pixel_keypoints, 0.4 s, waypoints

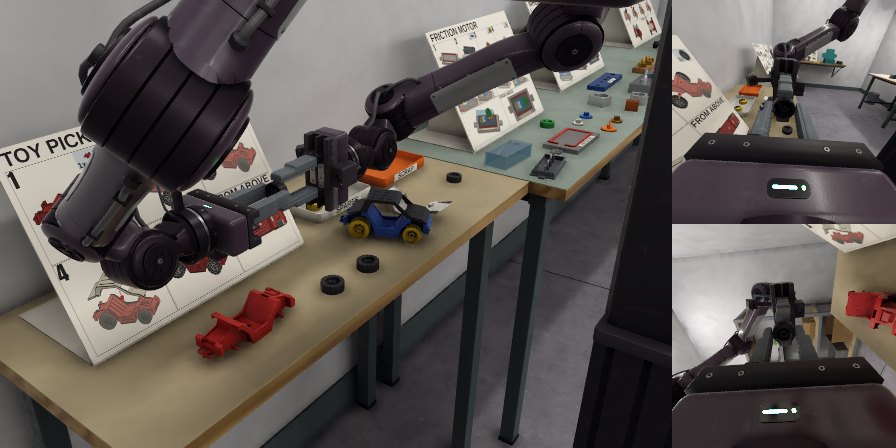R -73 -46 875, -62 36 -70, 2 89 45, 32. L -89 -37 858, 62 -36 70, 78 26 -56, 31. Base. Camera 536, -2 -90 -45

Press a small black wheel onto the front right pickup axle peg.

R500409500446430505447465496 L365506501453468493413448508 B500500500
